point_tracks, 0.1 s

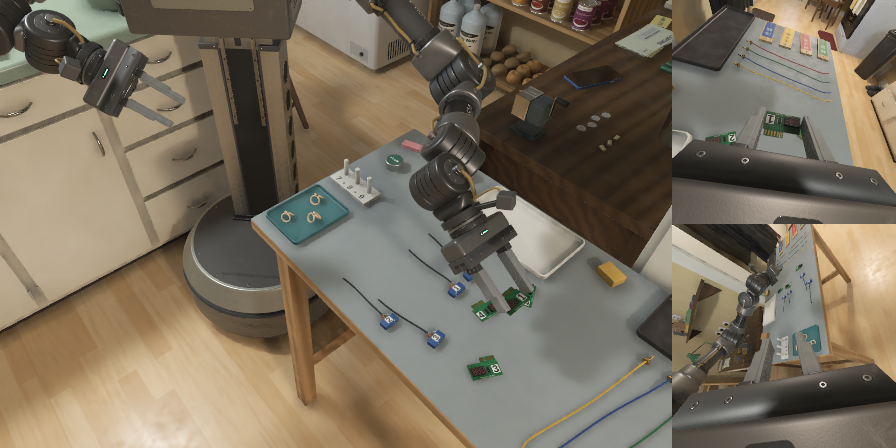R -268 -186 859, 87 48 14, -49 87 5, 32. L 274 110 817, 53 84 -8, -77 44 -46, 49. Camera 1572, -1 -68 -73
0: (101.6, 70.4, 0.842)
1: (177.8, 94.4, 0.858)
2: (162.7, 122.6, 0.860)
10: (469.2, 228.6, 0.826)
11: (497.8, 305.6, 0.801)
12: (525.5, 283.1, 0.832)

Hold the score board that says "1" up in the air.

0: (109.2, 76.9, 0.839)
1: (186.8, 97.8, 0.859)
2: (173.3, 126.7, 0.865)
10: (462.3, 203.2, 0.831)
11: (482.0, 280.1, 0.801)
12: (511.4, 266.1, 0.823)
